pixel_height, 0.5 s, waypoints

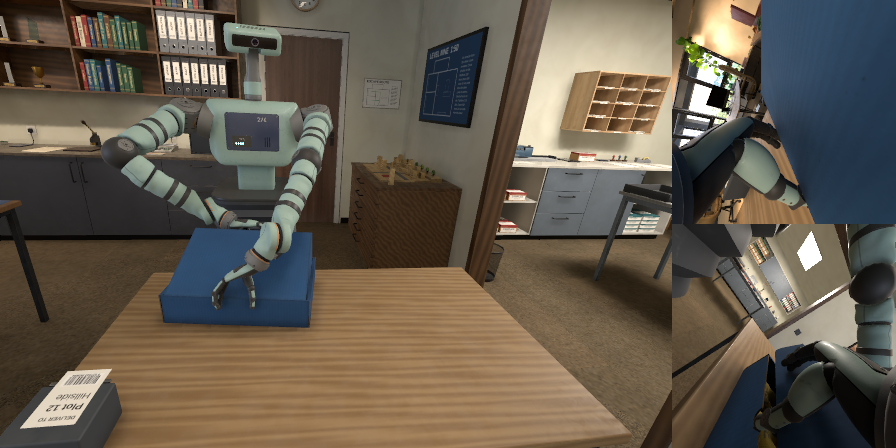R -226 447 977, 50 85 -19, 86 -50 1, 70, tips 12 -2 105, 18 80 105, 5 82 105. L -233 492 699, 1 95 -31, 100 1 7, 69, tips 11 1 104, 17 -80 105, 4 -80 105. Base. Camera 566, 2 35 94, 100 -5 0

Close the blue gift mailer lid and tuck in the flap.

R260244120499504500499t500499499i500500500m496497500 L235304073500500500501t504501500i501500500m500501500 B500500500
